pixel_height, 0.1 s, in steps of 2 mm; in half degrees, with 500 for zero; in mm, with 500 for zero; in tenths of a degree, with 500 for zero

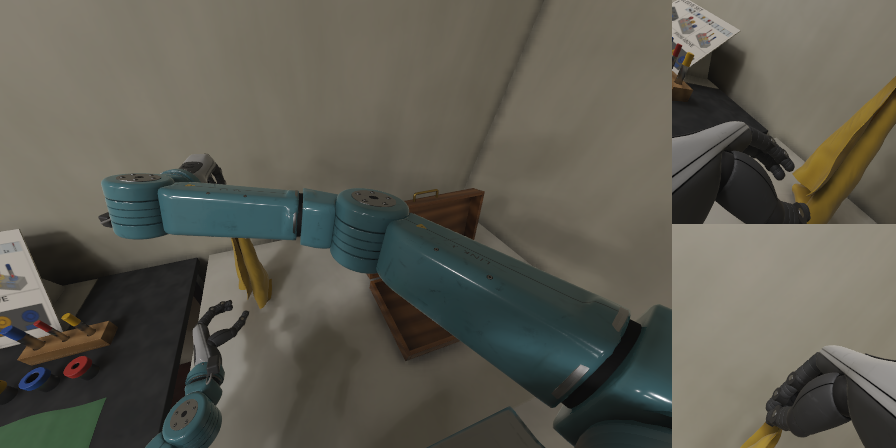R -258 259 423, -2 82 57, -3 -57 82, 0, tips 16 40 125, 23 48 125, 7 49 126. L -253 532 291, 40 26 88, 91 0 -41, 38, tips 15 -20 124, 24 -73 125, 7 -73 125. Base. Camera 1440, 0 64 77, 100 0 0

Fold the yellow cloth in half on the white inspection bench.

R217189590t500513495i499496499m499494497 L236309453500500500499t500500500m500501500
